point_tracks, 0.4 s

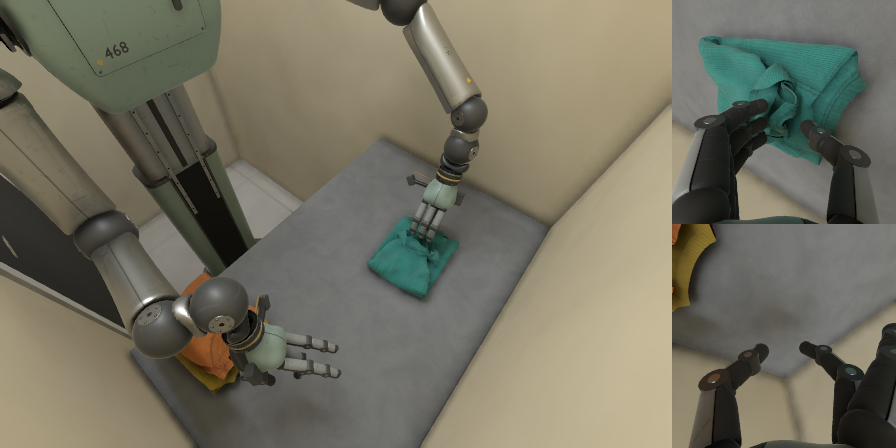R -98 280 591, 27 73 63, 96 -27 -10, 35, tips 0 -27 145, 23 103 129, 0 26 146, -23 102 129. L 244 14 867, -21 83 52, 53 -35 77, 37, tips 0 28 145, 23 -27 147, 0 -27 147, -23 -27 147. Base. Camera 785, -2 -57 -82
0: (254.1, 343.2, 0.514)
1: (268.0, 378.2, 0.593)
2: (296.0, 371.5, 0.588)
3: (0.000, -0.027, 0.145)
4: (0.023, 0.103, 0.129)
5: (0.000, 0.026, 0.146)
6: (-0.023, 0.102, 0.129)
10: (441.7, 189.2, 0.804)
11: (428.2, 224.5, 0.889)
12: (421.5, 232.3, 0.845)
13: (0.000, 0.028, 0.145)
14: (0.023, -0.027, 0.147)
15: (0.000, -0.027, 0.147)
16: (-0.023, -0.027, 0.147)
base: (0.000, 0.000, 0.000)

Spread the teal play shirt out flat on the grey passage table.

0: (254.0, 343.2, 0.514)
1: (267.9, 378.2, 0.593)
2: (296.0, 371.5, 0.588)
5: (0.000, 0.026, 0.147)
10: (443.1, 187.0, 0.807)
11: (429.4, 222.4, 0.892)
12: (422.8, 230.1, 0.847)
